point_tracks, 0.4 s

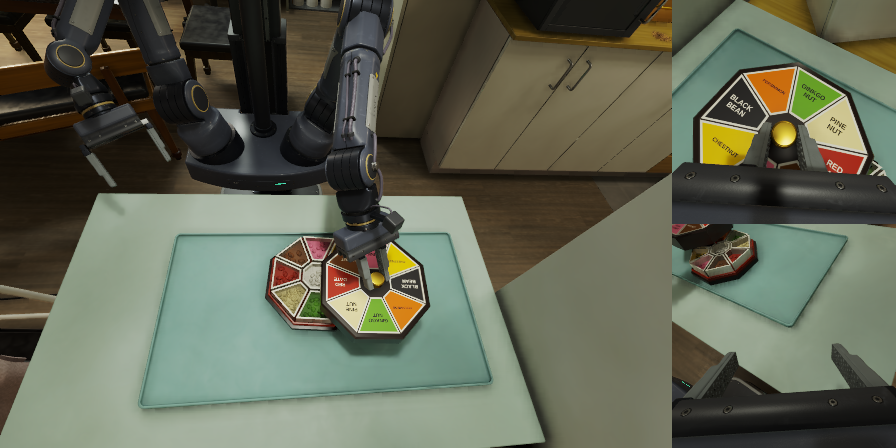R -428 -121 698, 42 85 33, -78 52 -34, 110. L 79 106 628, 24 89 39, -85 39 -35, 28. Base. Camera 1479, 10 -53 -84
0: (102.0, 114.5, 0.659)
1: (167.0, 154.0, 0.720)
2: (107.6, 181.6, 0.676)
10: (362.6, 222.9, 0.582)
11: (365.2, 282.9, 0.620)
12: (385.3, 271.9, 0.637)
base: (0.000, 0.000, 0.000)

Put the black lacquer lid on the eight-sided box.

0: (102.0, 114.6, 0.659)
1: (167.0, 154.1, 0.720)
2: (107.6, 181.7, 0.676)
10: (313.5, 207.1, 0.589)
11: (324.1, 264.6, 0.632)
12: (333.0, 260.5, 0.639)
